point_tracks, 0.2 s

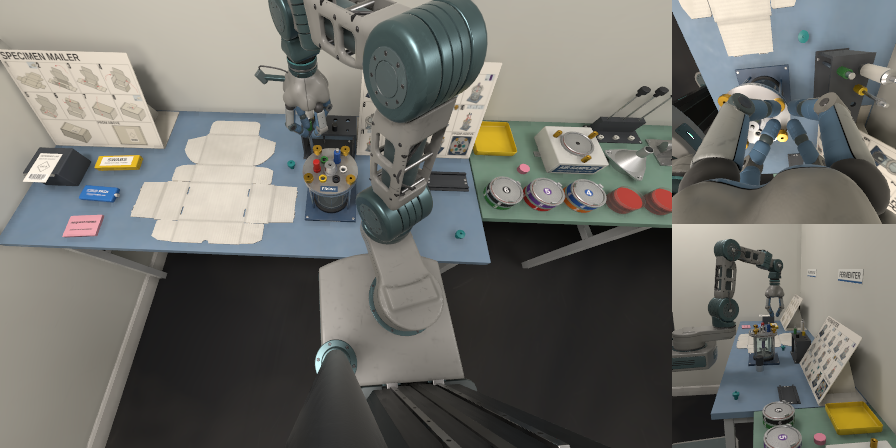R -67 -254 656, 0 41 91, 79 -56 25, 19, tips 0 -18 157, 20 0 157, 0 19 157, -20 0 157. Base. Camera 756, 0 -40 -92
0: (304.5, 85.4, 0.547)
1: (303.8, 130.3, 0.651)
2: (315.7, 123.6, 0.661)
3: (0.000, -0.018, 0.157)
4: (0.020, 0.000, 0.157)
5: (0.000, 0.019, 0.157)
6: (-0.020, 0.000, 0.157)
base: (0.000, 0.000, 0.000)

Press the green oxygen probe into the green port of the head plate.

0: (301.4, 68.7, 0.578)
1: (300.3, 113.5, 0.684)
2: (313.3, 107.8, 0.692)
3: (0.000, -0.020, 0.157)
5: (0.000, 0.020, 0.157)
